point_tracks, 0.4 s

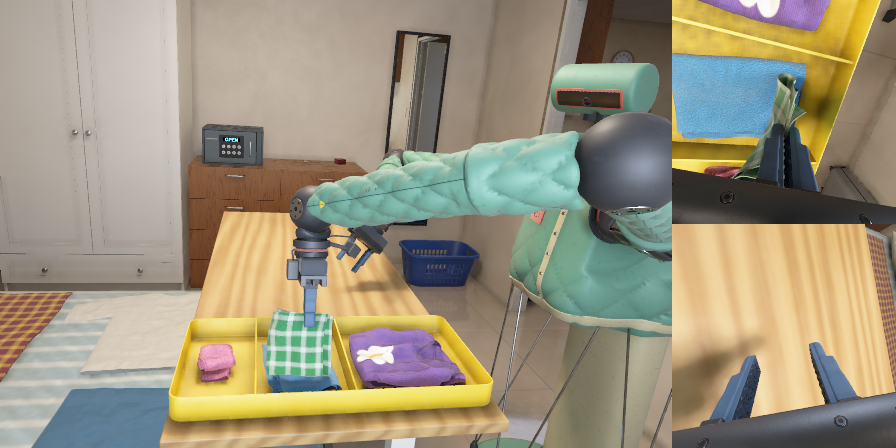R 35 110 1316, -61 77 -18, -71 -63 -31, 50. L -50 180 863, -4 100 5, 16 6 -99, 3. Base. Camera 546, 7 -96 -28
0: (371.8, 228.7, 1.338)
1: (355.6, 268.5, 1.327)
2: (338.4, 253.7, 1.305)
10: (310.3, 255.3, 0.857)
11: (308.8, 320.4, 0.851)
12: (307.6, 317.1, 0.874)
base: (0.000, 0.000, 0.000)

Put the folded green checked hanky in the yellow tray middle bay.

0: (371.8, 228.6, 1.339)
1: (355.6, 268.4, 1.328)
2: (338.4, 253.6, 1.306)
10: (306.9, 259.2, 0.910)
11: (306.5, 321.3, 0.886)
12: (305.3, 320.1, 0.909)
